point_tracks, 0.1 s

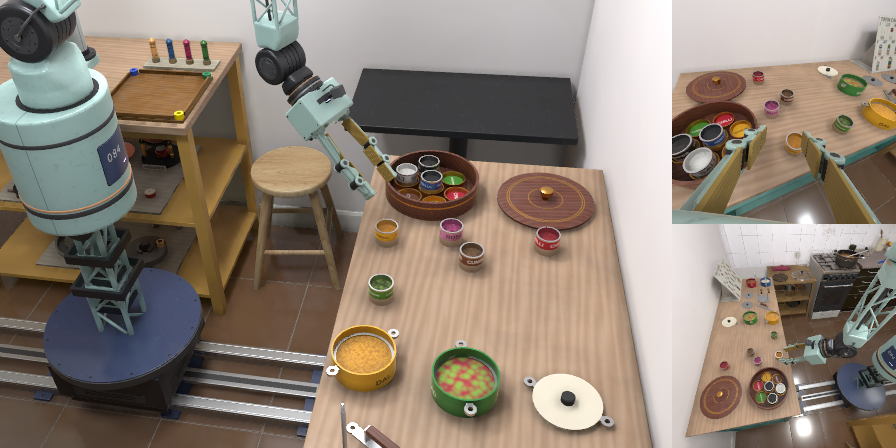R 89 -99 1578, 63 78 5, -61 53 -60, 68. Camera 1050, -4 -78 -63
0: (341.2, 136.9, 1.572)
1: (385.8, 169.3, 1.604)
2: (363.3, 188.5, 1.552)

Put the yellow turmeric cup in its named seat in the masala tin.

0: (342.2, 152.8, 1.563)
1: (386.7, 186.5, 1.590)
2: (362.4, 205.5, 1.540)
